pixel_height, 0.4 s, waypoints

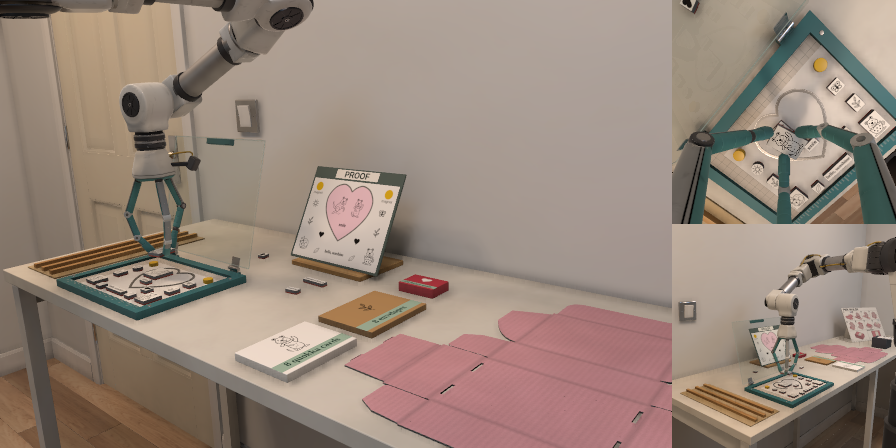R -367 324 1203, 1 100 1, -50 1 -86, 32, tips 0 -22 199, 19 12 199, -20 12 199. Base. Camera 394, -1 23 97, 100 4 0

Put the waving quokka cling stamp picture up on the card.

R171262044500518501485t500505499i493496498m507496498 B500500500
